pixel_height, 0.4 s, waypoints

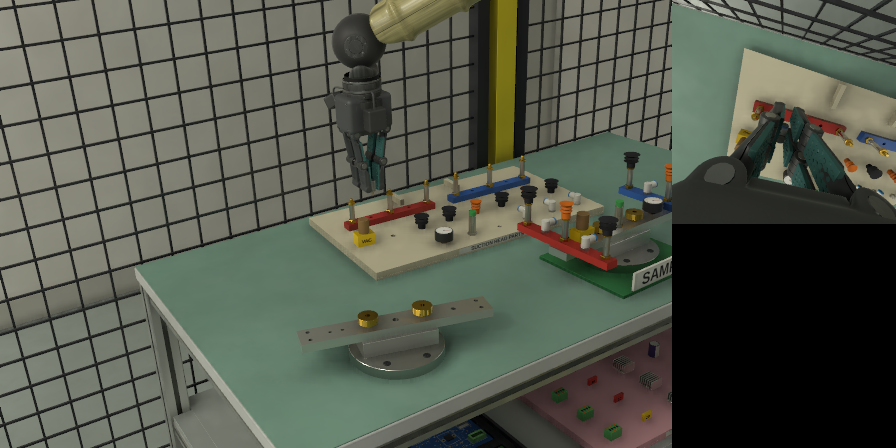R 22 477 1253, 1 100 -1, 90 0 45, 10. Base. Camera 570, -3 41 91, 100 7 0

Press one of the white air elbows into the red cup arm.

R365194062501500501490 B500500500
